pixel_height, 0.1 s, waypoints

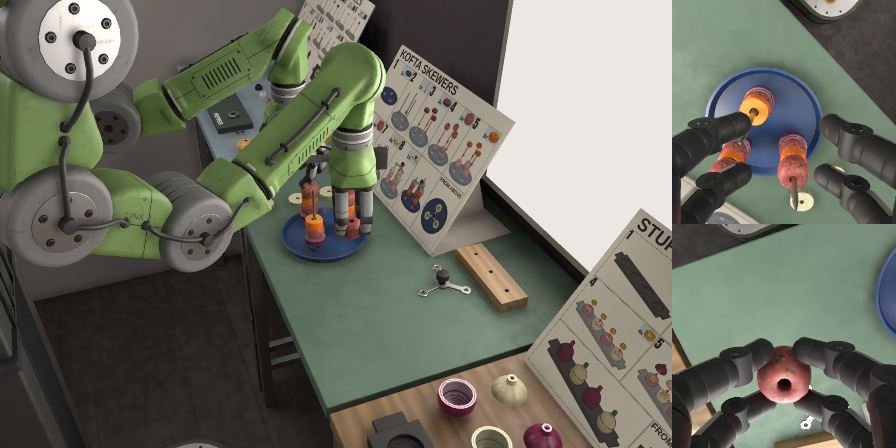R 19 599 810, -1 100 0, -8 0 100, 11, tips 18 -13 145, 18 13 145, -18 13 145, -18 -13 145. L -82 615 993, 1 100 -1, -89 1 45, 42, tips 19 29 147, 18 -29 147, -18 -29 147, -18 29 147. Base. Camera 795, 0 59 80, 100 1 0

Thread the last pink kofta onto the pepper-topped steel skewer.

R334200198499501499489t500506497i501492497m501490496r501508498 L269172148500510501501t500500500i500500500m500500500r500500500 B499500500
